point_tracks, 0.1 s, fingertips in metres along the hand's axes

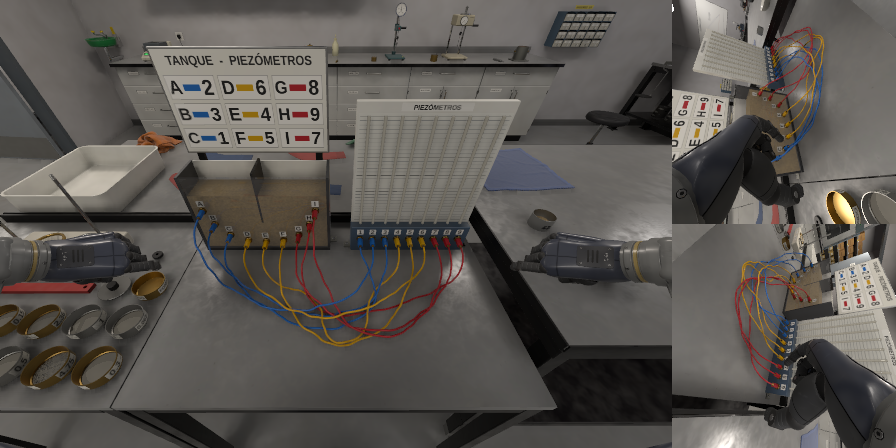R 400 96 505, 18 31 94, -94 -22 25, 47, tips 15 5 123, 15 89 124, 6 43 74, -10 40 66, -21 39 59. L -401 95 505, -17 31 94, -94 22 -24, 47, tips 15 -4 123, 15 -89 124, 6 -43 75, -10 -41 66, -21 -39 59. Base. Head 0 41. Camera 620, 0 -75 -66
0: (583.1, 261.8, 0.393)
1: (558.4, 276.5, 0.497)
2: (519.7, 267.4, 0.514)
3 thumb: (0.015, 0.005, 0.123)
4 index: (0.015, 0.089, 0.124)
5 middle: (0.006, 0.043, 0.074)
6 ring: (-0.010, 0.040, 0.066)
7 little: (-0.021, 0.039, 0.059)
10: (85.7, 261.4, 0.393)
11: (111.0, 276.1, 0.497)
12: (149.8, 267.1, 0.513)
13 thumb: (0.015, -0.004, 0.123)
14 index: (0.015, -0.089, 0.124)
15 middle: (0.006, -0.043, 0.075)
16 ring: (-0.010, -0.041, 0.066)
17 little: (-0.021, -0.039, 0.059)
base: (0.000, 0.000, 0.000)
head: (0.000, 0.720)

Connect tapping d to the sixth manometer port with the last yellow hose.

0: (583.4, 261.7, 0.394)
1: (558.9, 276.7, 0.497)
2: (520.1, 267.6, 0.514)
7 little: (-0.022, 0.039, 0.059)
10: (85.0, 261.4, 0.393)
11: (110.2, 276.4, 0.497)
12: (148.9, 267.4, 0.513)
13 thumb: (0.015, -0.004, 0.124)
14 index: (0.015, -0.089, 0.123)
15 middle: (0.006, -0.043, 0.074)
head: (-0.003, 0.719)
